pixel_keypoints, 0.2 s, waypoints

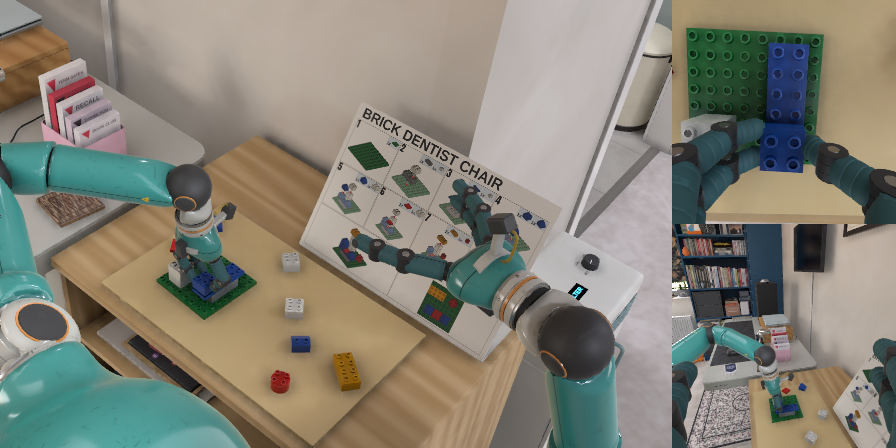R 92 -5 976, -62 -52 59, 79 -38 49, 126, tips 0 -75 146, 12 74 147, -12 74 147. L -224 95 1477, 0 64 77, 74 51 -43, 25, tips 0 20 144, 12 -22 146, -12 -22 146. Base. Camera 1140, 9 -74 -67

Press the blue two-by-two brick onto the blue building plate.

R654579500t500500500 L362518500377589502365575498t500474488i500523491m500523492 B500500500
